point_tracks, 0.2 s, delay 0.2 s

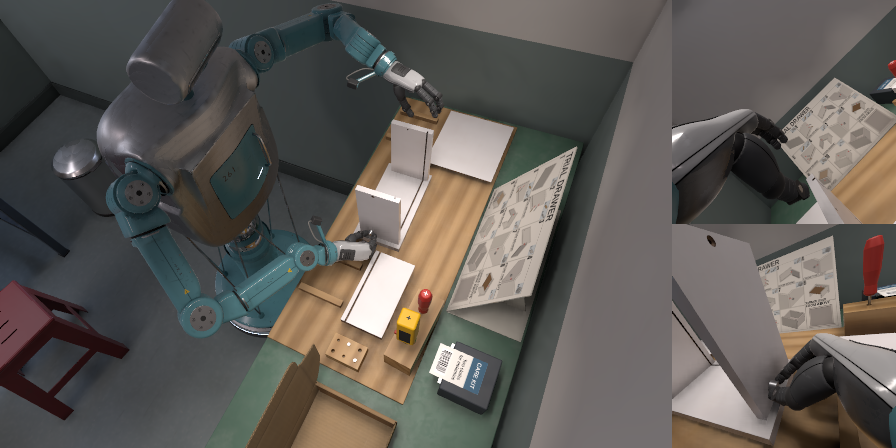R 94 33 1277, 44 -38 82, 88 35 -31, 3, tips 15 33 125, 16 57 127, 6 44 65. L 219 -284 1164, 49 68 55, -64 -15 76, 66, tips 15 -6 125, 21 -87 125, 4 -87 125. Base. Camera 1172, -11 -51 -85
0: (351.2, 253.3, 1.179)
1: (365.1, 233.2, 1.281)
2: (372.5, 236.2, 1.273)
3: (0.015, 0.033, 0.125)
4: (0.016, 0.057, 0.127)
5: (0.006, 0.044, 0.065)
10: (402.1, 70.3, 1.098)
11: (408.6, 111.7, 1.196)
12: (435.0, 110.5, 1.131)
13: (0.015, -0.006, 0.125)
14: (0.021, -0.087, 0.125)
15: (0.004, -0.087, 0.125)
base: (0.000, 0.000, 0.000)

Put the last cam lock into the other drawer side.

0: (351.5, 251.8, 1.180)
1: (365.5, 233.6, 1.283)
2: (372.0, 236.2, 1.277)
3: (0.016, 0.042, 0.122)
4: (0.017, 0.048, 0.124)
5: (0.006, 0.044, 0.064)
10: (402.1, 70.5, 1.098)
11: (408.5, 111.8, 1.196)
12: (435.0, 110.7, 1.131)
13: (0.015, -0.007, 0.124)
